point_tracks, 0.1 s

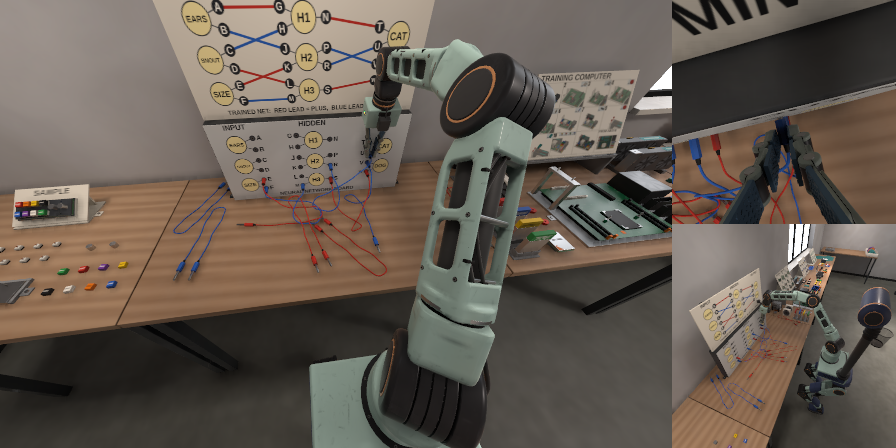R 121 -253 781, -5 45 89, 99 -10 11, 12. Base. Head -7 47. Camera 592, 0 -68 -73
0: (377.4, 120.8, 0.674)
1: (365.3, 150.7, 0.779)
2: (374.3, 150.1, 0.783)
base: (0.000, 0.000, 0.000)
head: (-0.127, 0.825)

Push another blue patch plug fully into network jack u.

0: (376.6, 119.8, 0.681)
1: (366.1, 148.8, 0.788)
2: (371.6, 148.5, 0.790)
head: (-0.127, 0.824)
